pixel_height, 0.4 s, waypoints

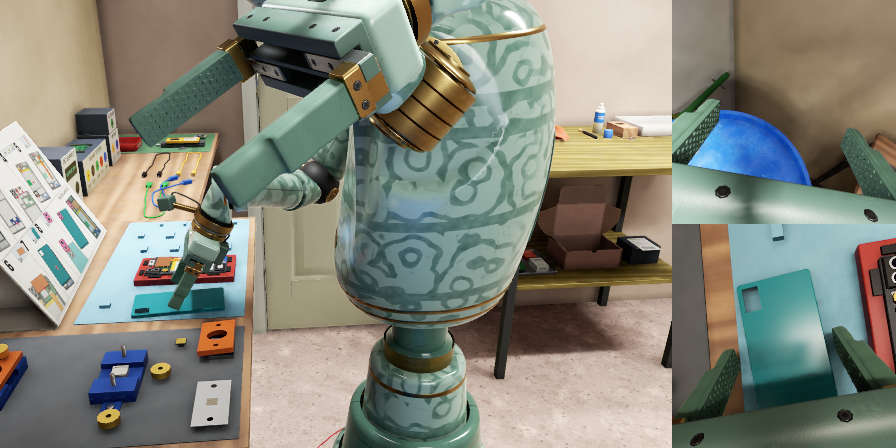R -276 499 935, -49 87 -10, -20 0 98, 85. L -76 80 313, -72 50 -49, -57 -2 82, 110. Base. Camera 531, 0 37 93, 100 -1 0

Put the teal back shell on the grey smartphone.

R177294020 L192144451
